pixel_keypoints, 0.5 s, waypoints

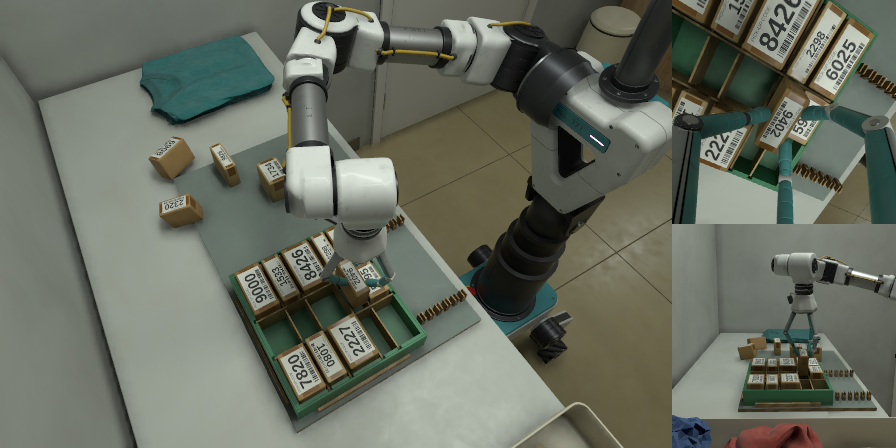R 35 94 828, -1 47 88, 87 -44 24, 37, tips 0 -22 200, 21 14 200, -22 14 200. Base. Camera 875, -1 -57 -82

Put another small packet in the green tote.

R523544515510591515529575511t500522493i487484494m514483494 B500500500
